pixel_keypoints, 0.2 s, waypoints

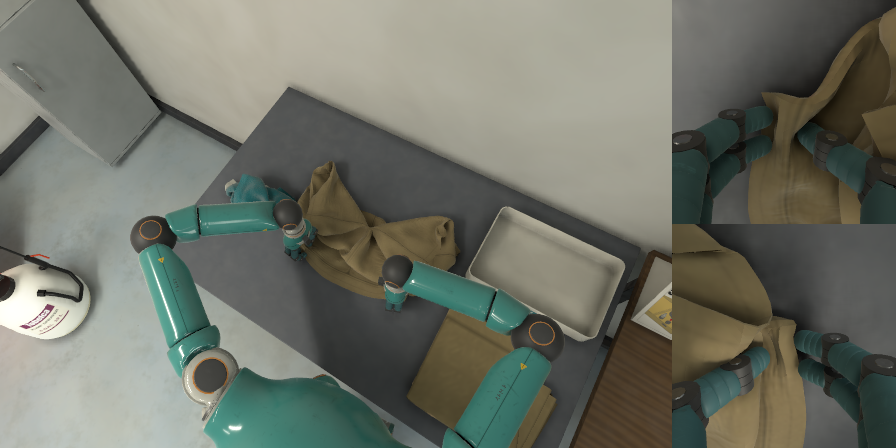R 162 192 1156, 11 38 92, -24 91 -34, 18, tips 0 -19 145, 12 15 147, -12 18 146. L -90 68 1238, 11 39 92, 65 -72 23, 17, tips 0 19 145, 12 -16 147, -12 -16 147. Base. Camera 1170, -10 -39 -92

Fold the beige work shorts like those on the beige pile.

R560589503560597501558614503t500504500i500495500m500496500 L460511502471529501465540502t500496500i500506500m500505500
